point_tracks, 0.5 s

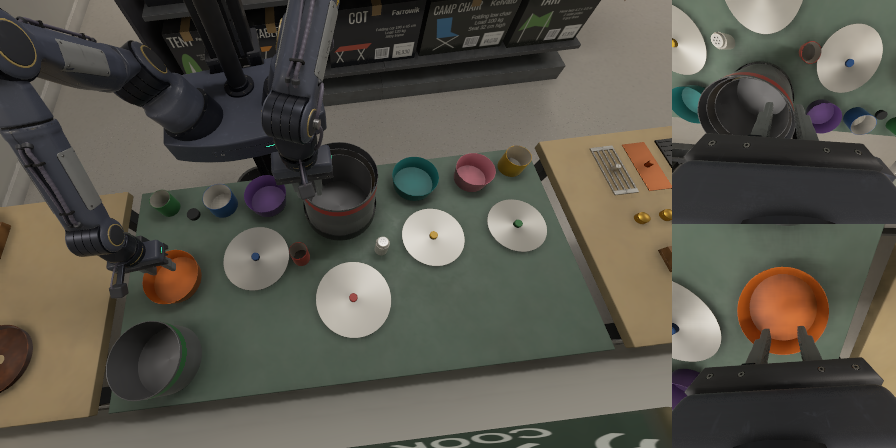R -441 112 790, 4 39 92, -97 22 -5, 38. L -59 -74 684, 6 40 92, -99 14 0, 30. Base. Camera 831, -4 -40 -92
0: (130.7, 253.0, 0.680)
1: (172.5, 264.7, 0.792)
2: (149.6, 269.9, 0.789)
10: (299.6, 157.0, 0.574)
11: (297.0, 190.9, 0.684)
12: (319.7, 187.8, 0.684)
base: (0.000, 0.000, 0.000)

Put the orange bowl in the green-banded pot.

0: (147.2, 260.2, 0.735)
1: (193.7, 268.4, 0.848)
2: (152.9, 277.6, 0.842)
10: (299.8, 156.9, 0.574)
11: (297.2, 190.9, 0.684)
12: (319.9, 187.8, 0.684)
